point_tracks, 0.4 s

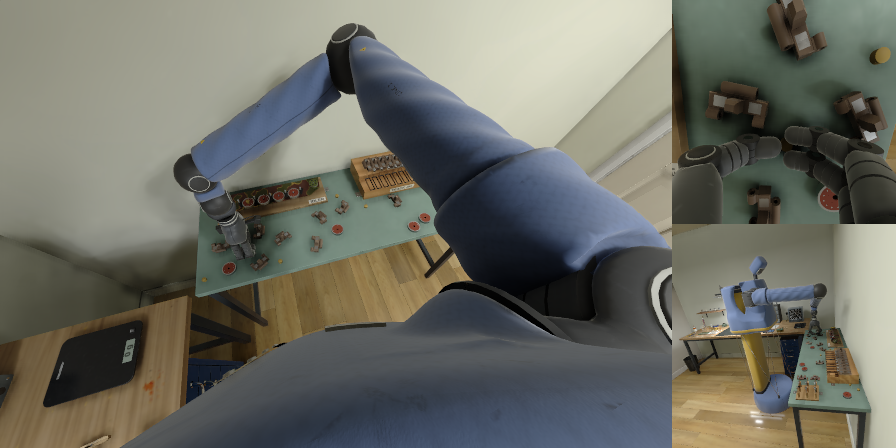R -319 82 817, 0 54 84, 28 81 -52, 2, tips 0 -15 157, 15 10 159, -15 10 159. Base. Head -16 57. Camera 1532, 0 -54 -84
0: (235.2, 228.4, 0.716)
1: (247.3, 242.9, 0.822)
2: (247.8, 248.1, 0.811)
3: (0.000, -0.015, 0.157)
4: (0.015, 0.010, 0.159)
5: (-0.015, 0.010, 0.159)
base: (0.000, 0.000, 0.000)
head: (-0.278, 0.995)

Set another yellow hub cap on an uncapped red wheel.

0: (234.8, 215.8, 0.702)
1: (247.1, 232.4, 0.808)
2: (247.6, 237.1, 0.798)
3: (0.000, -0.014, 0.157)
